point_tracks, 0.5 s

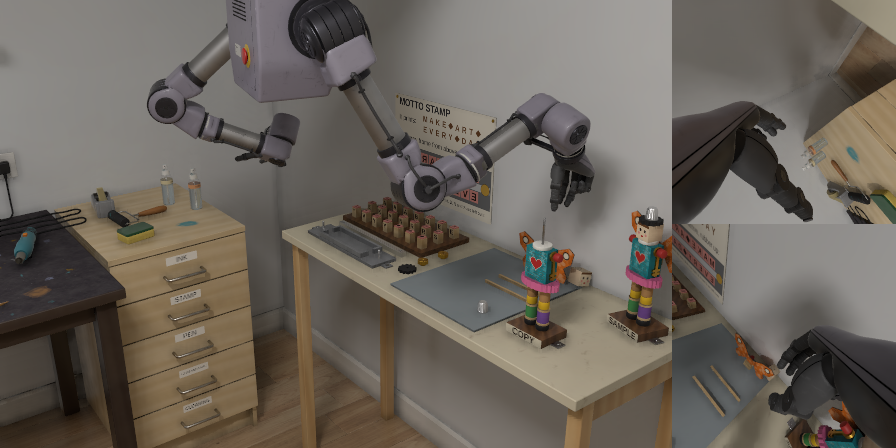R 493 -48 1700, -10 92 39, 60 -26 76, 35, tips 15 23 124, 23 74 126, 5 73 125, -11 40 66, -27 38 60. L -245 -190 2212, -83 29 47, -46 10 -88, 96, tips 15 12 123, 26 -105 124, 5 -106 125, -16 -106 122, -40 -102 103. Base. Camera 1643, -3 -93 -37
0: (569.8, 149.4, 1.653)
1: (553.3, 204.2, 1.679)
2: (562.8, 198.3, 1.721)
3: (0.015, 0.023, 0.124)
4: (0.023, 0.074, 0.126)
5: (0.005, 0.073, 0.125)
6: (-0.011, 0.040, 0.066)
7: (-0.027, 0.038, 0.060)
10: (283.4, 142.6, 2.156)
11: (238.4, 157.3, 2.161)
12: (261.0, 156.2, 2.263)
13: (0.015, 0.012, 0.123)
14: (0.026, -0.105, 0.124)
15: (0.005, -0.106, 0.125)
16: (-0.016, -0.106, 0.122)
17: (-0.040, -0.102, 0.103)
base: (0.000, 0.000, 0.000)

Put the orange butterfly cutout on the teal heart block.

0: (575.9, 186.0, 1.733)
1: (556.5, 232.4, 1.786)
2: (565.8, 228.3, 1.807)
3: (0.015, 0.031, 0.123)
4: (0.022, 0.064, 0.125)
5: (0.005, 0.065, 0.125)
10: (283.5, 142.6, 2.156)
11: (238.5, 157.4, 2.161)
12: (261.0, 156.4, 2.264)
